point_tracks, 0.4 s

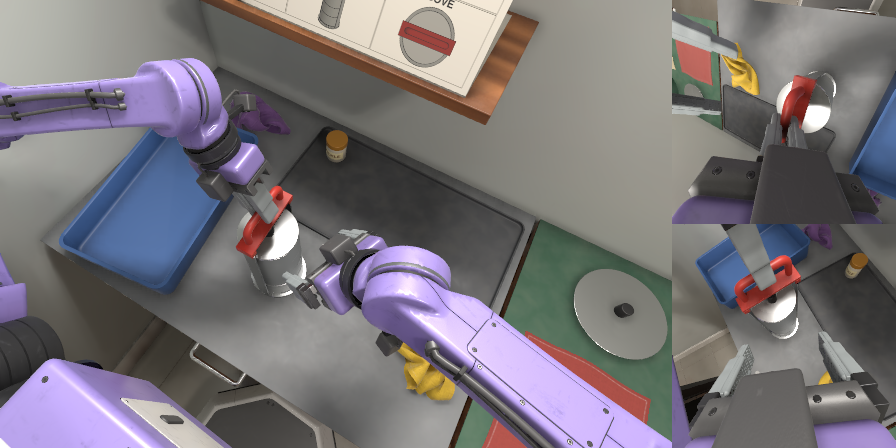R -22 52 569, -43 -7 90, 76 -57 32, 94. L -110 -21 601, 32 59 74, -82 -21 53, 11. Base. Camera 798, 4 -45 -89
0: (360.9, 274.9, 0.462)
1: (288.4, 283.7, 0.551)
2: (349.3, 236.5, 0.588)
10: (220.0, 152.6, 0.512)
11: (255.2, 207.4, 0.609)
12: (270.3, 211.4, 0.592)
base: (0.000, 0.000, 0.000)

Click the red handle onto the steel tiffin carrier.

10: (220.9, 154.7, 0.517)
11: (258.3, 209.5, 0.611)
12: (268.0, 212.1, 0.600)
